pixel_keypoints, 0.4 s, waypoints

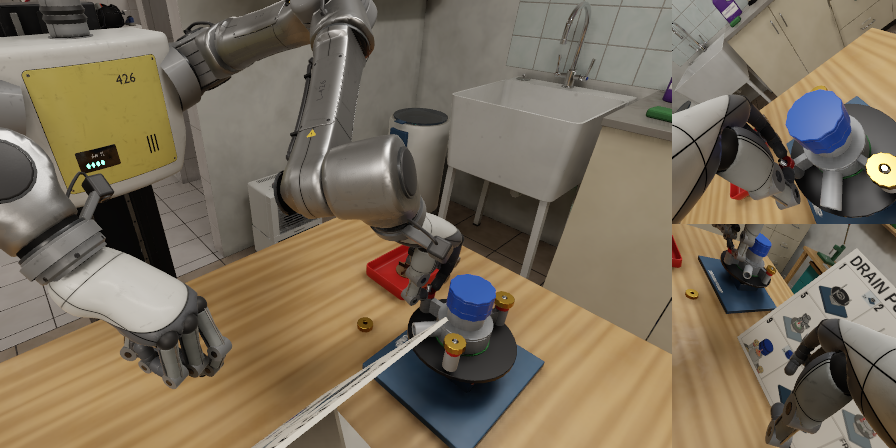R -164 149 411, 0 85 53, 97 14 -22, 23, tips 15 24 122, 17 78 124, 7 47 80, -11 44 71. L 128 96 549, 0 84 54, -75 35 -56, 5, tips 17 -36 122, 18 -67 124, 7 -47 76, -11 -44 68. Base. Camera 477, 0 -85 -53

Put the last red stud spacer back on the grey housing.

R315577500328704499360716501t500500500i500500500m500500500r500500500 L602492500583607498596593503t500502500i500498500m500500501r500500500 B500500500
